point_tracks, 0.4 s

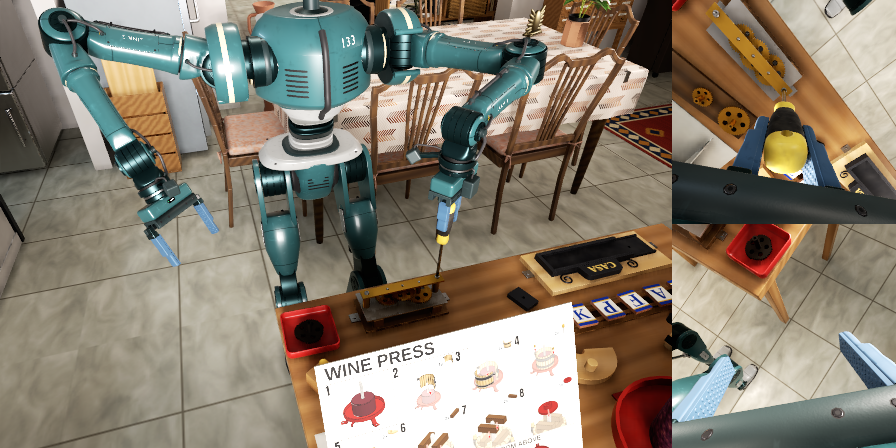R -305 42 993, 46 82 33, -48 55 -68, 110. L 228 -9 945, 2 79 62, 62 -49 61, 33. Base. Camera 816, -1 -79 -61
0: (160.5, 195.7, 0.953)
1: (213.3, 226.1, 1.038)
2: (171.3, 261.0, 0.949)
10: (454.7, 168.4, 0.872)
11: (452.2, 212.7, 0.962)
12: (440.2, 225.2, 0.929)
base: (0.000, 0.000, 0.000)

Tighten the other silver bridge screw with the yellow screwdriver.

0: (160.5, 195.7, 0.953)
1: (213.3, 226.0, 1.037)
2: (171.2, 261.0, 0.949)
10: (453.9, 170.1, 0.874)
11: (450.6, 220.3, 0.948)
12: (440.8, 220.4, 0.948)
